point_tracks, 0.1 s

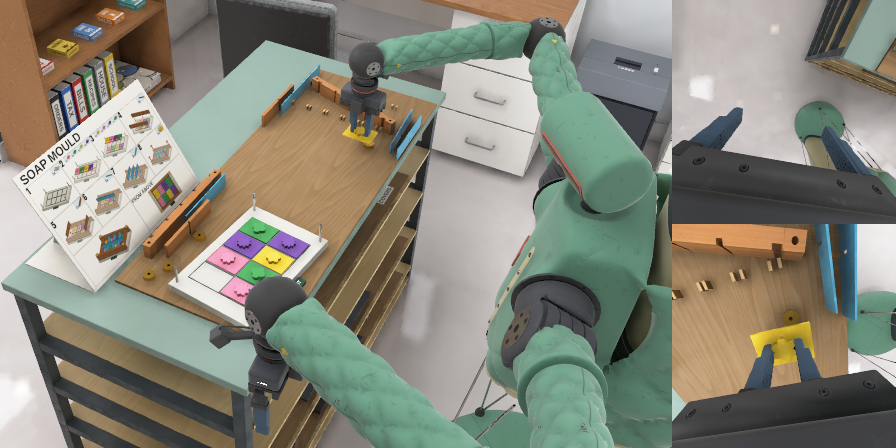R 65 -250 2046, -5 72 69, 90 33 -29, 29. L -91 267 1210, -5 73 68, 32 -64 70, 110. Base. Camera 1289, 5 -73 -68
0: (362.8, 89.8, 1.963)
1: (351.1, 125.4, 2.053)
2: (368.1, 130.9, 2.039)
10: (276.1, 346.6, 1.128)
11: (291.6, 362.7, 1.256)
12: (260.5, 428.7, 1.164)
base: (0.000, 0.000, 0.000)

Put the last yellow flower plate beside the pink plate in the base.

0: (347.8, 102.4, 1.920)
1: (338.2, 138.8, 2.008)
2: (352.1, 143.5, 1.996)
10: (275.9, 347.0, 1.128)
11: (291.4, 363.0, 1.256)
12: (260.2, 429.1, 1.165)
